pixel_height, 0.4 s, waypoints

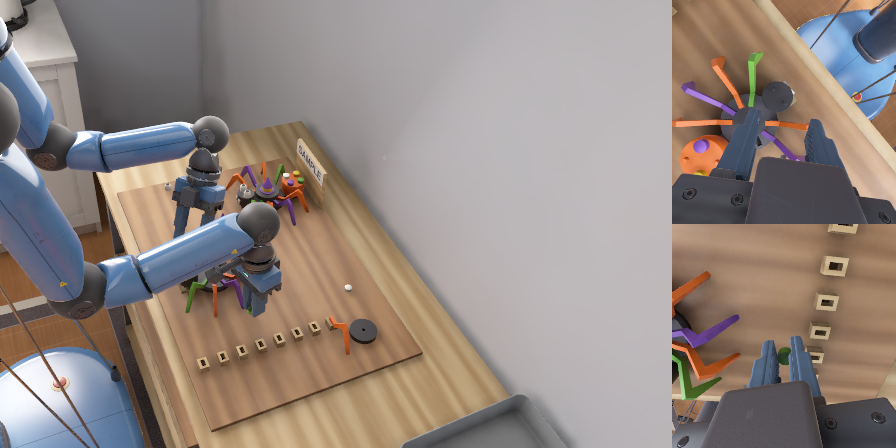R -43 1030 861, 0 100 -1, 68 -1 -73, 15. L -191 1002 1011, -13 89 -43, -92 5 39, 47. Camera 1119, 8 67 73, 99 -12 0

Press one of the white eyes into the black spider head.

R255261097501581500486 L200209093522500495489
